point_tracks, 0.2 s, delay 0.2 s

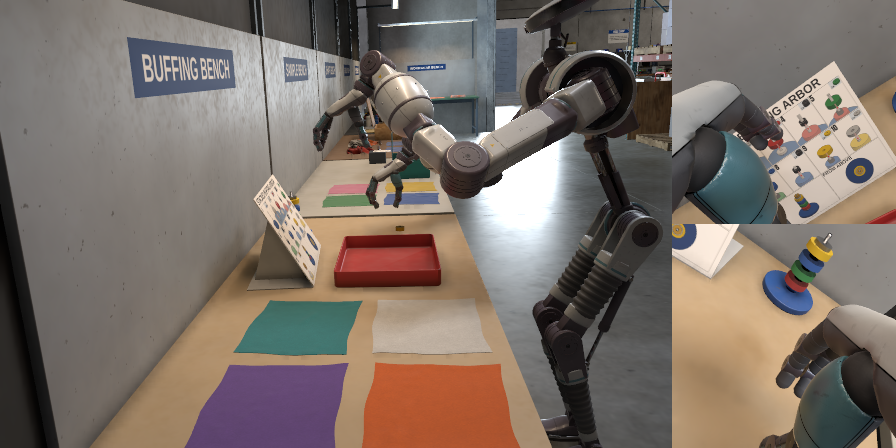R 187 -78 2243, 4 97 25, -100 2 10, 52, tips 21 22 153, 30 94 155, 6 94 154. L 22 -248 1856, 5 97 24, 99 -3 -10, 119, tips 22 14 152, 30 -130 154, 6 -130 154. Base. Camera 586, -5 -97 -24
0: (384.2, 170.4, 2.213)
1: (394.6, 201.9, 2.240)
2: (375.4, 202.3, 2.247)
3: (0.021, 0.022, 0.153)
4: (0.030, 0.094, 0.155)
5: (0.006, 0.094, 0.154)
10: (340.1, 103.4, 1.827)
11: (364.6, 141.8, 1.849)
12: (319.9, 143.8, 1.863)
13: (0.022, 0.014, 0.152)
14: (0.030, -0.130, 0.154)
15: (0.006, -0.130, 0.154)
base: (0.000, 0.000, 0.000)

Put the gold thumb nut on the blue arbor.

0: (396.7, 184.6, 2.227)
1: (407.2, 215.6, 2.253)
2: (388.2, 216.3, 2.260)
3: (0.022, 0.022, 0.153)
10: (340.1, 103.5, 1.828)
11: (364.5, 141.9, 1.849)
12: (319.8, 143.8, 1.863)
